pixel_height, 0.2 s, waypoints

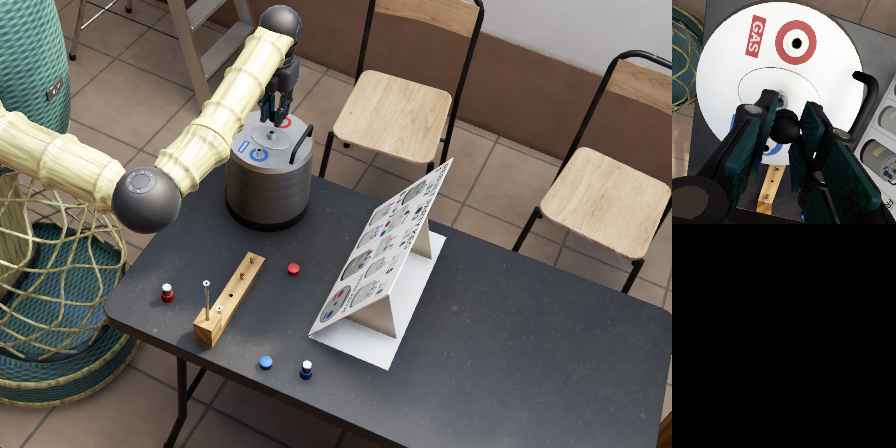R -10 1231 1355, -1 100 0, 92 1 -39, 21. Camera 1535, 8 76 64, 99 -10 0

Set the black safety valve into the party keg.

R272116286500500500480
